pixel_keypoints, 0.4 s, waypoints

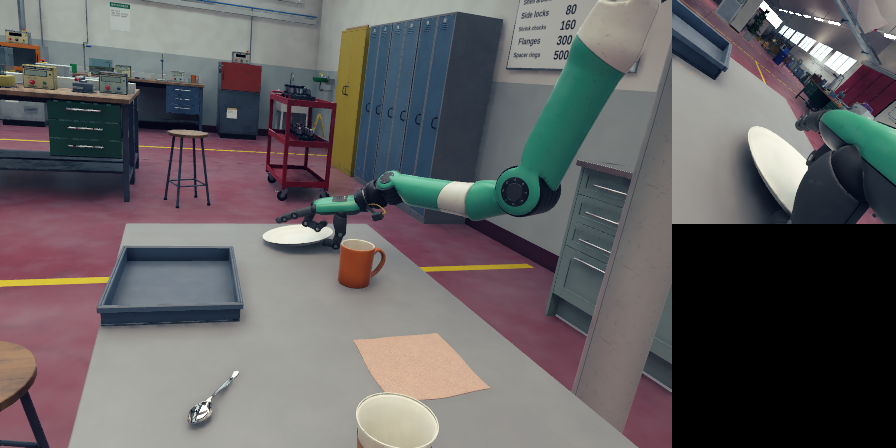R -62 44 1344, -41 79 45, -90 -44 -4, 67, tips 24 24 133, 35 167 130, 8 55 93. Camera 457, 10 -95 -29

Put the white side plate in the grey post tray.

R496469501492533500463508501t500500500i500500500m500500500
